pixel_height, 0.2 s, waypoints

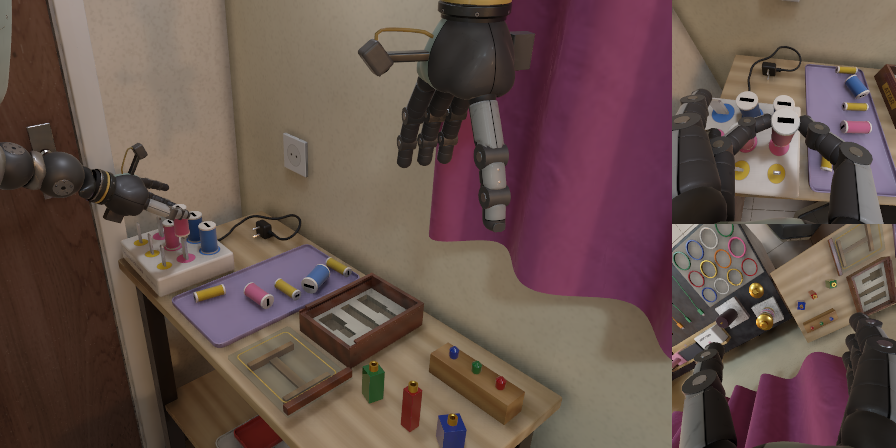R 115 221 511, 0 100 0, -27 0 96, 126, tips 0 -75 145, 23 74 147, 0 74 147, -23 74 147. L -311 514 1025, 64 55 54, 65 -1 -76, 23, tips 0 22 144, 23 -79 145, 0 -18 146, -23 -78 145. Base. Camera 673, 0 47 88, 100 0 0

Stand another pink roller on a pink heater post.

R454177452500500500500i500500500m500500500r500500500 L176210156500503499485t500480492i500500500m500529486r500500500 B500500500
